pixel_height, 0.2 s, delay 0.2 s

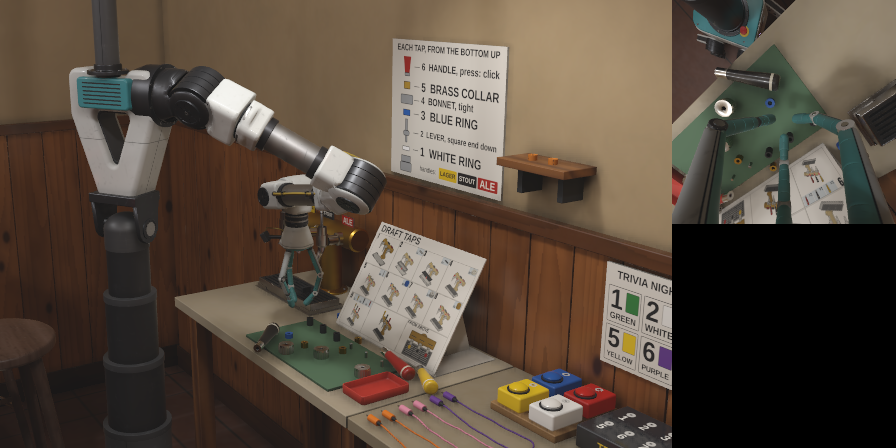R -102 783 2219, 0 100 0, 60 0 80, 30, tips 0 -21 200, 18 10 200, -18 11 200. Base. Camera 882, 0 25 97, 100 0 0

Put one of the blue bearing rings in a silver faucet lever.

R287314070500511500501i500501500m500500500 B500500500
